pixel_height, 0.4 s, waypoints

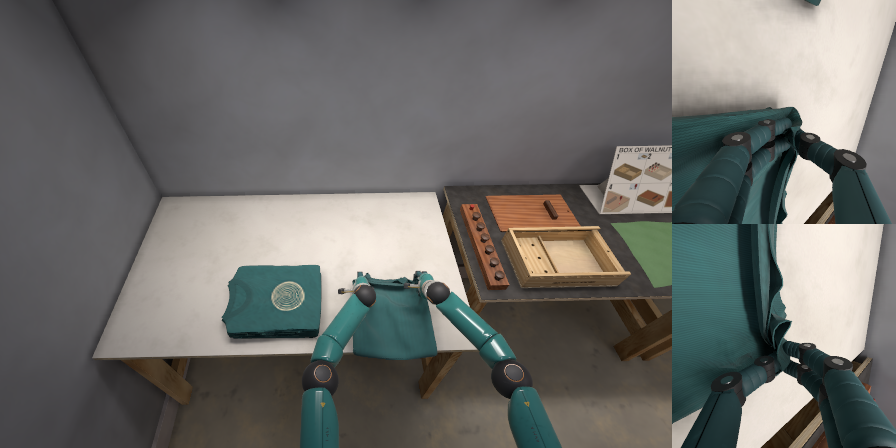R 310 1141 687, -3 76 65, 0 -65 76, 0, tips 0 -7 145, 12 6 147, -12 4 147. L 84 1150 679, 0 77 64, -2 -64 77, 0, tips 0 13 145, 12 0 146, -12 1 146. Base. Camera 1201, 0 76 65, 100 1 0

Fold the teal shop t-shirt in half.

R418280073497500500500t500533477i500473484m500474483 L359283064496500501500t500470481i500525484m500524484 B500500500
